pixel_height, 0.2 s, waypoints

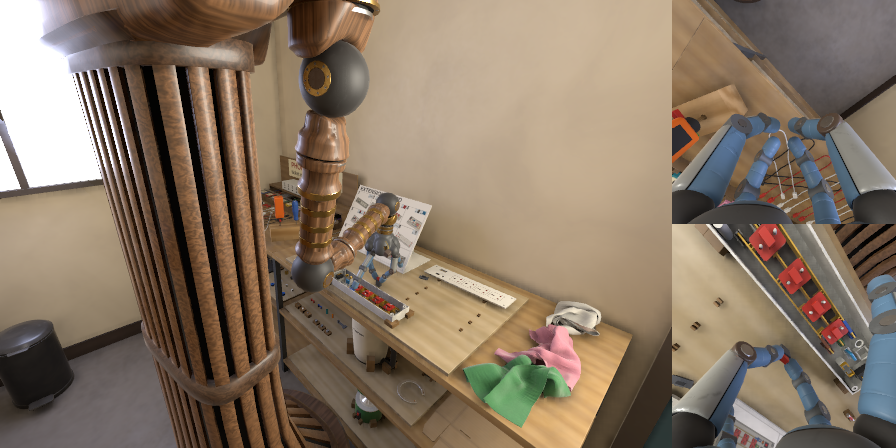R 162 620 1006, -6 100 -7, -69 1 72, 9, tips 0 -14 178, 136 0 165, -1 15 178, -137 0 165. L -439 547 1493, 0 100 0, -76 0 -65, 24, tips 0 22 179, 21 0 179, 0 -21 179, -22 0 179. Camera 677, 0 37 93, 100 0 0

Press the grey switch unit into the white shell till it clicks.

R378271078500500500491t500511494i488500507m500483490r513500508 L249213130500500500501t500500500i500500500m500500500r500500500
